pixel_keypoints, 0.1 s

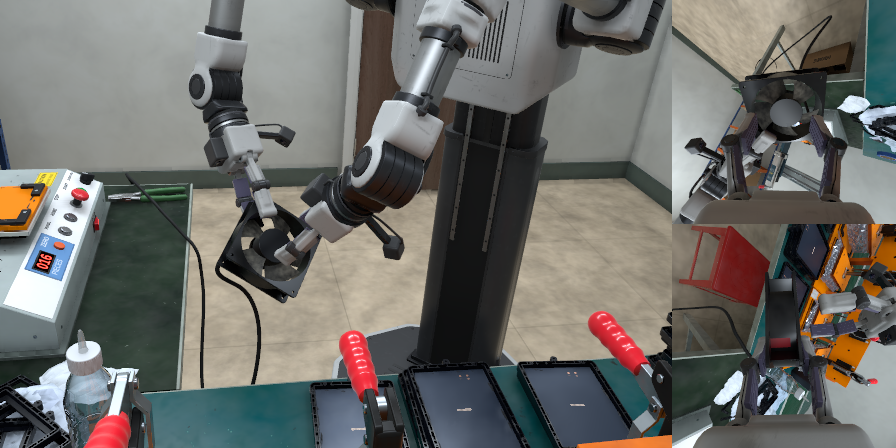R -116 -16 987, 34 92 -20, 49 -36 -79, 37. L -55 18 934, -53 36 77, -42 68 -60, 67. Camera 681, 5 -88 -48

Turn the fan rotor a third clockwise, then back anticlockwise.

R390375522411480505414474534 L537450480471543473505460492
